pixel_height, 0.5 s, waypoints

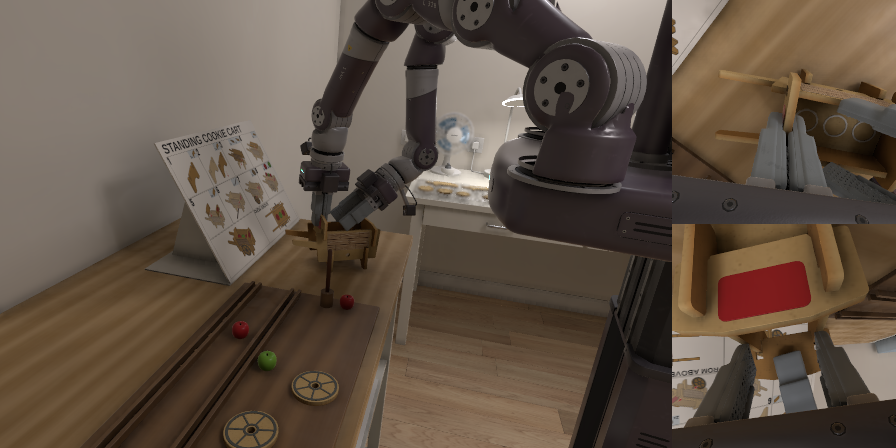R 35 326 961, -73 63 -25, 31 -2 -95, 53. L -14 325 944, -6 99 9, 94 3 33, 6. Base. Camera 432, 2 33 94, 100 -7 0

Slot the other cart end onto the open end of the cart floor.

R341219102500500499500 L318220101500500500499 B500500500
